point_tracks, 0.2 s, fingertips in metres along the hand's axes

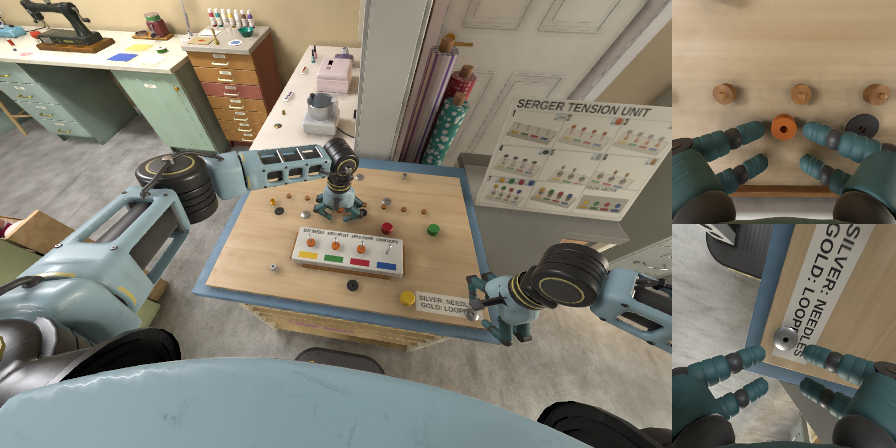R 327 195 497, 0 57 82, -19 -81 56, 31, tips 19 -24 109, 19 24 110, -19 23 109, -19 -23 109. L 8 -23 680, 0 56 83, 99 13 -8, 32, tips 19 24 109, 19 -24 109, -19 -23 108, -19 23 109. Base. Head 9 56. Camera 558, 0 -56 -83
0: (518.9, 294.5, 0.398)
1: (489.0, 323.1, 0.483)
2: (476.2, 299.3, 0.512)
3 thumb: (0.019, -0.024, 0.109)
4 index: (0.019, 0.024, 0.110)
5 middle: (-0.019, 0.023, 0.109)
6 ring: (-0.019, -0.023, 0.109)
10: (338.2, 188.5, 0.581)
11: (346.0, 216.7, 0.678)
12: (329.2, 214.5, 0.682)
13 thumb: (0.019, 0.024, 0.109)
14 index: (0.019, -0.024, 0.109)
15 middle: (-0.019, -0.023, 0.108)
16 ring: (-0.019, 0.023, 0.109)
base: (0.000, 0.000, 0.000)
head: (0.150, 0.974)

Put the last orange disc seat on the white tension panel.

0: (518.8, 294.3, 0.399)
1: (489.0, 323.0, 0.483)
2: (476.1, 299.1, 0.512)
3 thumb: (0.019, -0.023, 0.109)
10: (338.3, 189.1, 0.583)
11: (344.8, 217.1, 0.680)
12: (330.4, 215.2, 0.684)
13 thumb: (0.019, 0.019, 0.109)
14 index: (0.019, -0.019, 0.109)
15 middle: (-0.019, -0.019, 0.108)
16 ring: (-0.019, 0.019, 0.109)
